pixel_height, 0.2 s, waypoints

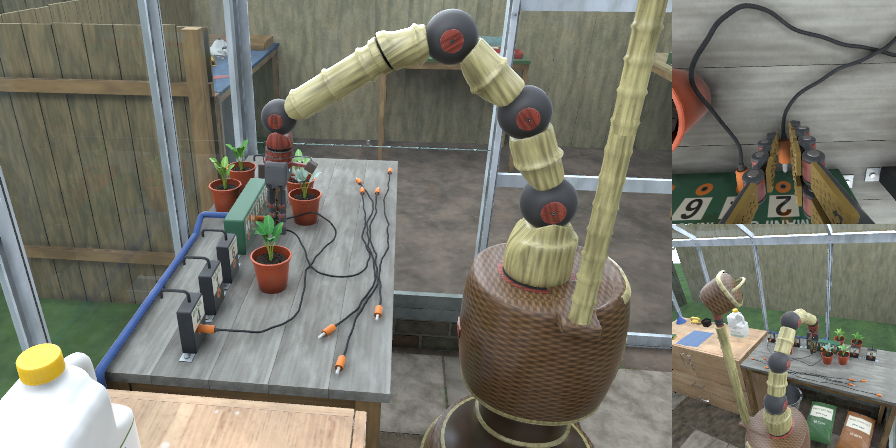R -146 644 1266, -6 100 -1, -9 -1 -100, 13. Base. Camera 691, 0 45 89, 100 0 0

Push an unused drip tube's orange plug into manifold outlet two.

R276223048501499502487 B500500500
